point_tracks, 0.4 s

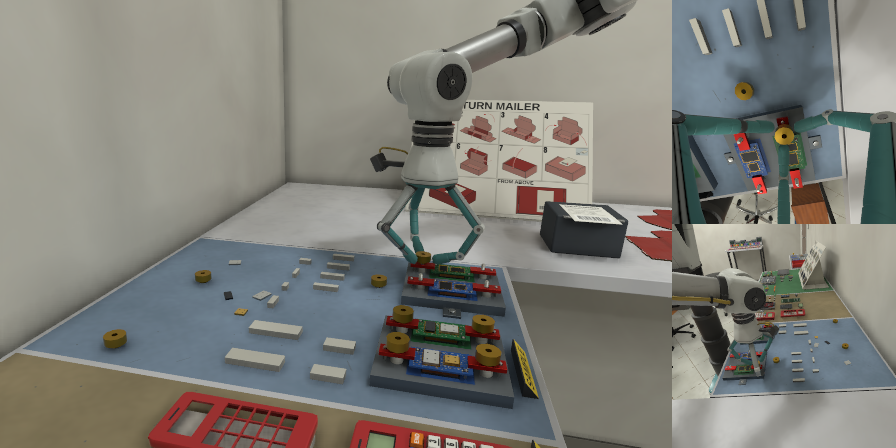R 137 77 716, -2 96 29, 83 -15 54, 30, tips 0 -21 168, 19 11 168, -18 10 168. Base. Camera 298, 2 -95 -30
0: (426.4, 198.3, 0.681)
1: (409.4, 274.5, 0.703)
2: (431.8, 267.9, 0.730)
3: (0.000, -0.021, 0.168)
4: (0.019, 0.011, 0.168)
5: (-0.018, 0.010, 0.168)
base: (0.000, 0.000, 0.000)

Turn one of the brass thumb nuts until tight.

0: (427.1, 198.4, 0.682)
1: (425.8, 277.5, 0.693)
2: (417.7, 265.3, 0.740)
4: (0.018, 0.011, 0.167)
5: (-0.018, 0.010, 0.167)
